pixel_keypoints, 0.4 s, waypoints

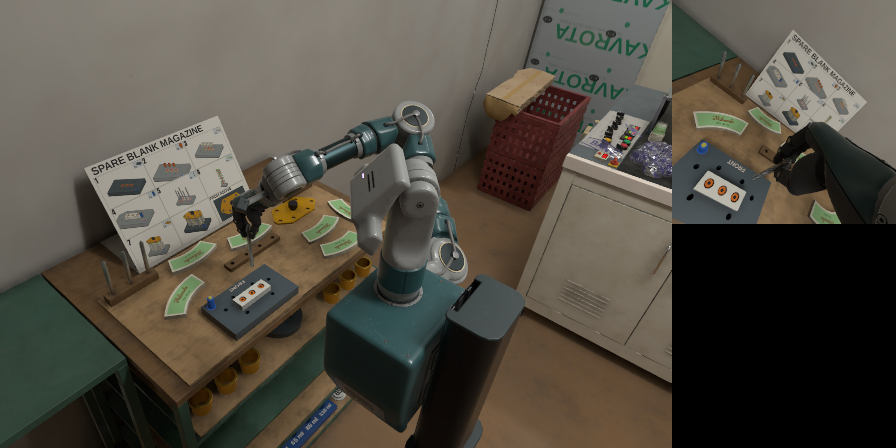R -205 20 1171, -5 78 62, -77 -43 48, 0, tips 15 39 124, 24 56 126, 6 51 125, -10 42 58, -22 41 52. Base. Camera 936, 5 -79 -61

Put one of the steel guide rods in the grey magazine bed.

R408470500414534500408529500t500507498i499494499m500499500r500500500l501499501 B500500500
